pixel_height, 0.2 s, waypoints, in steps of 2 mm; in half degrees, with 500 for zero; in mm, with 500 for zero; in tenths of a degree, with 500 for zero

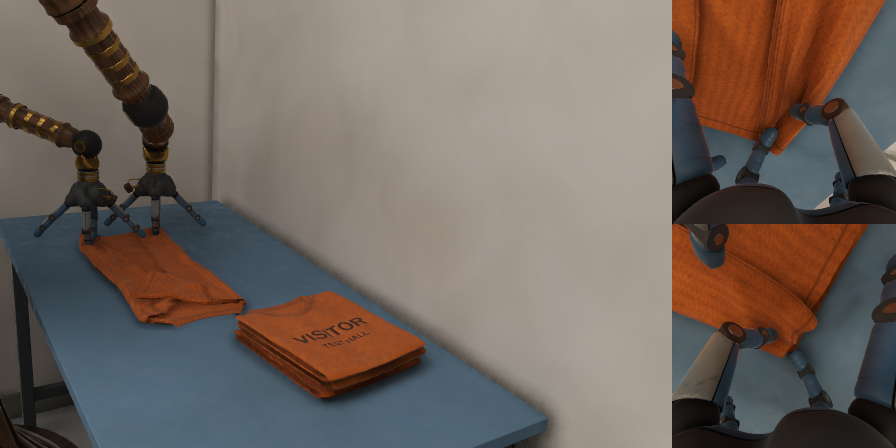R -522 669 1988, 1 100 -5, -21 5 98, 35, tips 0 -27 179, 146 0 158, 0 27 179, -146 0 158. L -673 667 1834, 1 100 0, 18 0 -98, 35, tips 0 26 179, 146 0 157, 0 -28 179, -146 0 158. Base. Camera 1489, 2 30 96, 100 -7 0

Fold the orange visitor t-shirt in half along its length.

R155228408501500500503t500497501i500500500m500500500r500500500 L089235416500499501504t500504502i500500500m498500501r500500500 B500500500
